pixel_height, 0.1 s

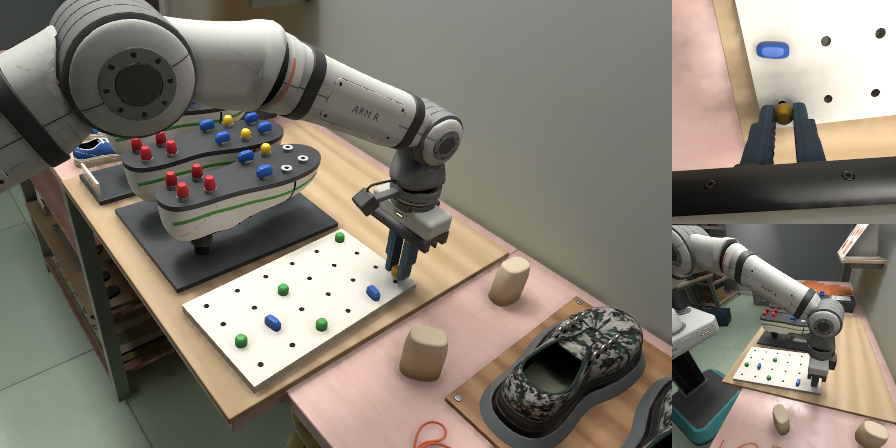R 141 502 592, 0 100 -1, -64 0 77, 15. Camera 558, 5 59 81, 100 -9 0

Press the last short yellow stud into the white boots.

R384240091500500500485
